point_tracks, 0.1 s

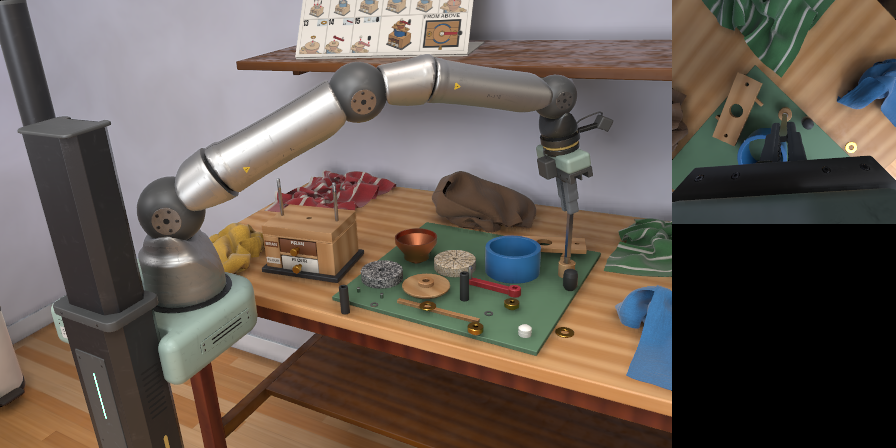R 453 -36 1240, 28 86 42, 24 36 -90, 8. Base. Camera 649, -8 -92 -39
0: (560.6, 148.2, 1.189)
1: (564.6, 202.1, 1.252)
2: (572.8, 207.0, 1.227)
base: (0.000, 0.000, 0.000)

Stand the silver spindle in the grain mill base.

0: (561.2, 139.4, 1.182)
1: (566.2, 194.6, 1.242)
2: (572.3, 198.1, 1.224)
